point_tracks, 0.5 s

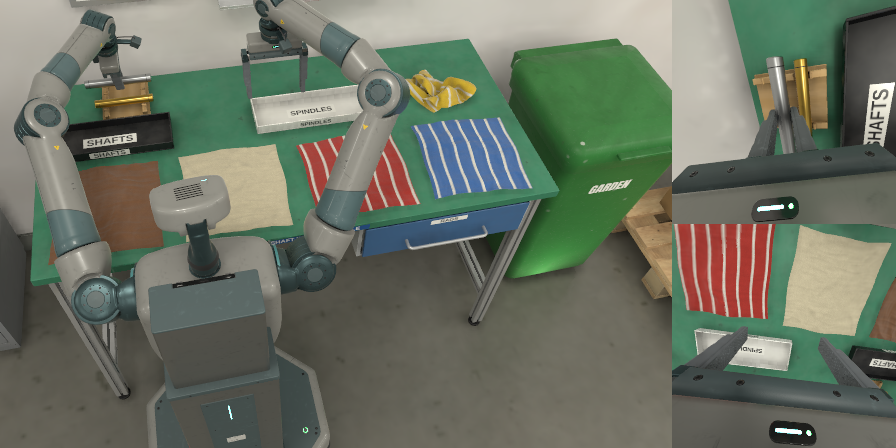R -157 -352 1623, -5 60 79, -97 16 -18, 128. L -647 -426 1853, -12 33 94, 21 93 -30, 24. Base. Camera 2195, 5 -60 -80
0: (273.6, 50.3, 1.528)
1: (302.8, 84.9, 1.637)
2: (246.8, 91.7, 1.610)
10: (109.1, 56.5, 1.740)
11: (118.9, 86.4, 1.846)
12: (117.3, 73.6, 1.860)
base: (0.000, 0.000, 0.000)

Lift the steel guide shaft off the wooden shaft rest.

0: (273.6, 50.4, 1.528)
1: (302.8, 84.9, 1.636)
2: (246.8, 91.7, 1.610)
10: (99.7, 71.6, 1.661)
11: (110.5, 104.8, 1.760)
12: (109.7, 95.2, 1.774)
base: (0.000, 0.000, -0.001)
